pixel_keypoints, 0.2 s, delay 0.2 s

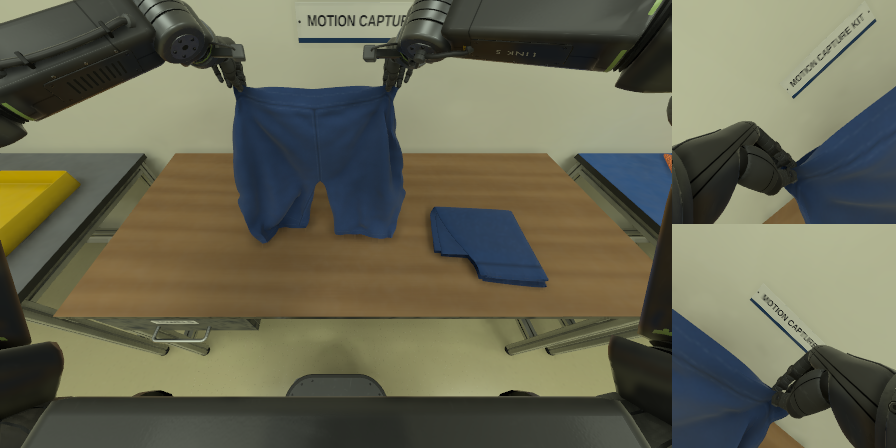R 115 -305 488, 0 29 96, 0 -96 29, 0, tips 12 34 104, 18 43 106, 2 40 106, -10 38 102, -24 40 92. L -210 -306 489, 0 29 96, 0 96 -29, 0, tips 13 -33 104, 19 -44 106, 4 -41 106, -11 -38 103, -24 -40 92. Base. Head 0 52. Camera 1440, 0 -62 -79

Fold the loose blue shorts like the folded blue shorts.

R571124413552235439552220439t505530483i497481491m503491494r500500500l500500500 L360125413395233440396222438t504469484i497520490m500511494r500500500l500500500 E500500
